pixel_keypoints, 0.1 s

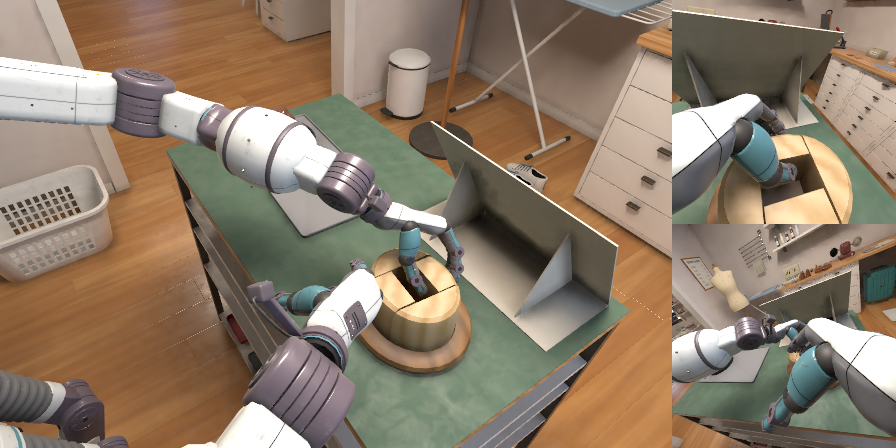R -24 86 689, -39 -9 92, 88 -33 34, 84, tips 21 -14 152, 22 126 154, 9 54 95. L 188 103 879, 27 95 16, -89 31 -35, 49, tips 21 -24 153, 30 -92 154, 6 -94 154. Base. Camera 779, 0 -72 -70

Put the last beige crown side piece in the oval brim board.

R517615500454604502510569498t500508502i499496500m500500498 L583490501586588503610573498t501487498i500508499m500505499 B500500500
